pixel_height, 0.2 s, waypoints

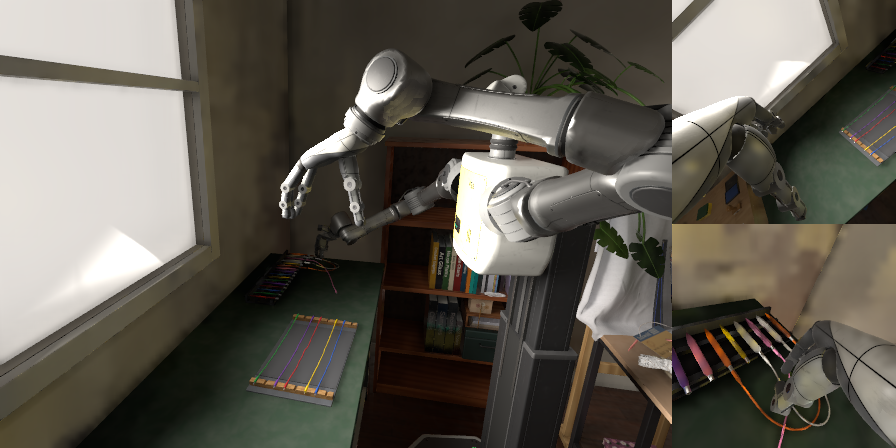R -71 652 1649, -26 96 -8, -32 -1 95, 4, tips 17 36 123, 18 66 124, 7 47 80, -11 43 71. L -11 169 629, 0 100 0, 93 0 -37, 104, tips 9 10 133, 25 -112 135, 6 -113 135, -11 -113 131. Base. Camera 718, 1 29 96, 100 -2 0

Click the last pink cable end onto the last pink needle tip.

R320258068498468501499t500500500i500500500m500500500r500500499 L326212548 B500500500
